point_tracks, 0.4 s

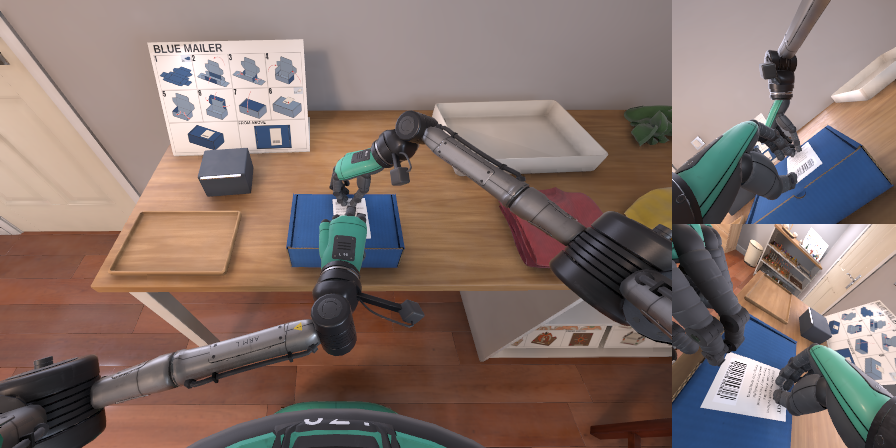R 29 -53 661, -4 61 79, -98 -18 9, 5, tips 15 37 125, 21 57 125, 4 57 126, -13 57 121, -28 59 110. L 33 21 562, 5 -3 100, -9 100 3, 25, tips 15 -27 125, 23 -66 126, 7 -66 125, -10 -40 66, -21 -39 60. Base. Head 0 49. Camera 584, 0 -62 -79
0: (352.4, 157.6, 0.566)
1: (353.5, 200.4, 0.660)
2: (342.5, 198.5, 0.662)
3: (0.015, 0.037, 0.125)
4: (0.021, 0.057, 0.125)
5: (0.004, 0.057, 0.126)
6: (-0.013, 0.057, 0.121)
7: (-0.028, 0.059, 0.110)
10: (352.7, 238.8, 0.442)
11: (350.8, 245.3, 0.562)
12: (353.0, 222.2, 0.561)
13: (0.015, -0.027, 0.125)
14: (0.023, -0.066, 0.126)
15: (0.007, -0.066, 0.125)
16: (-0.010, -0.040, 0.066)
17: (-0.021, -0.039, 0.060)
base: (0.000, 0.000, 0.000)
head: (0.000, 0.852)

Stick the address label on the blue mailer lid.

0: (380.8, 157.0, 0.547)
1: (368.9, 199.6, 0.643)
2: (357.4, 195.6, 0.643)
3: (0.015, 0.036, 0.125)
5: (0.004, 0.058, 0.125)
6: (-0.013, 0.058, 0.121)
10: (339.3, 219.1, 0.466)
11: (341.9, 240.1, 0.581)
12: (347.2, 218.8, 0.587)
16: (-0.010, -0.040, 0.065)
head: (-0.001, 0.849)
